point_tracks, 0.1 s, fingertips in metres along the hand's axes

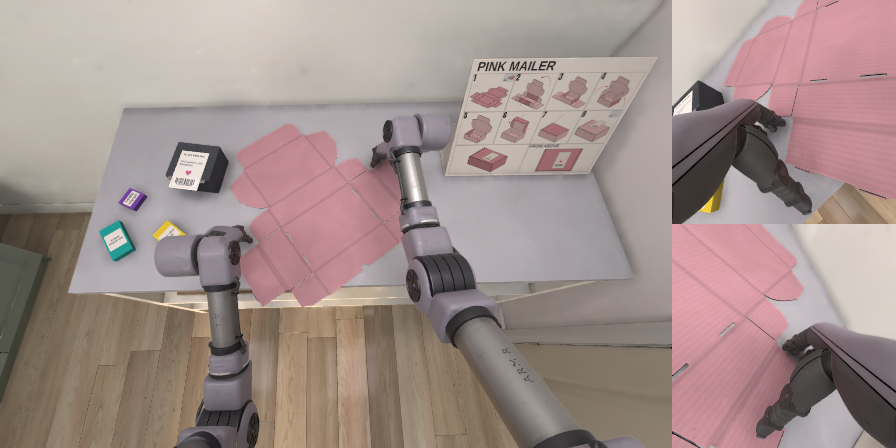R 151 -145 828, 16 53 84, -61 -61 50, 96, tips 15 -12 123, 26 105 124, 5 109 124, -16 106 122, -40 102 103. L -248 87 738, -5 57 82, -17 80 -57, 96, tips 15 12 123, 26 -105 124, 5 -107 125, -16 -106 122, -40 -102 103. Base. Camera 1527, 0 -36 -93
0: (388.3, 139.4, 0.728)
1: (403.5, 183.0, 0.799)
2: (374.6, 161.4, 0.857)
3 thumb: (0.015, -0.012, 0.123)
4 index: (0.026, 0.105, 0.124)
5 middle: (0.005, 0.109, 0.124)
6 ring: (-0.016, 0.106, 0.122)
7 little: (-0.040, 0.102, 0.103)
10: (224.4, 231.2, 0.640)
11: (228.0, 278.3, 0.705)
12: (244.8, 238.3, 0.772)
13 thumb: (0.015, 0.012, 0.123)
14 index: (0.026, -0.105, 0.124)
15 middle: (0.005, -0.107, 0.125)
16 ring: (-0.016, -0.106, 0.122)
17 little: (-0.040, -0.102, 0.103)
base: (0.000, 0.000, 0.000)

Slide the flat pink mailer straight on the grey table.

0: (396.7, 153.4, 0.718)
1: (410.8, 197.2, 0.787)
2: (382.4, 173.8, 0.847)
5 middle: (0.005, 0.106, 0.125)
10: (226.1, 235.4, 0.641)
11: (228.7, 282.6, 0.704)
12: (246.3, 242.8, 0.772)
15 middle: (0.005, -0.106, 0.125)
